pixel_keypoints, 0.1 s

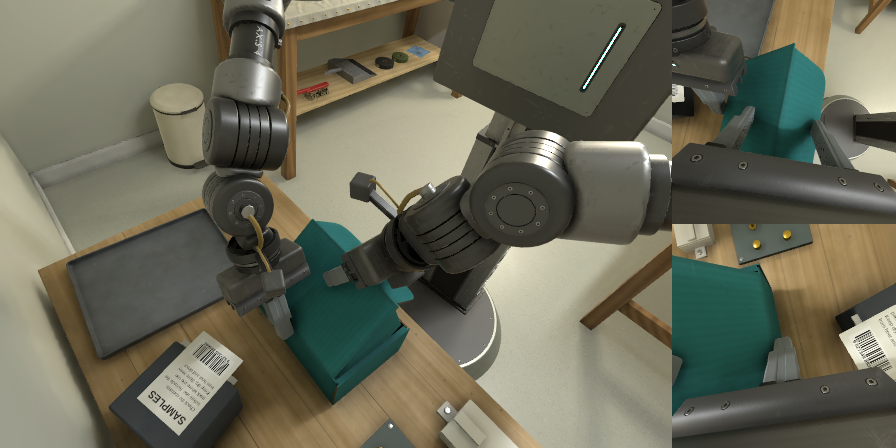R -76 151 568, 21 86 46, -77 44 -46, 0. L 27 58 564, -43 28 86, 77 -39 51, 76. Base. Camera 1468, 8 -65 -75

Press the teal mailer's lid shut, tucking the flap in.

R426555501457649502443663498 L564530501539539499493580503 B500500500
